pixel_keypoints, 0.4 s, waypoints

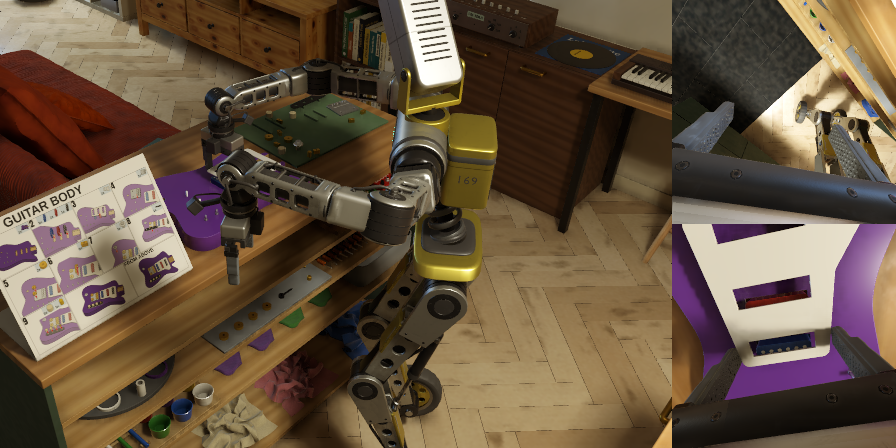R -302 -142 2050, -3 81 59, 81 36 -46, 104. L -189 71 1508, -4 81 59, 13 -58 80, 110. Base. Camera 1189, 4 -81 -59

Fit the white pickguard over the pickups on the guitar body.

R381367496369414496400436496 L403478500 B500500500
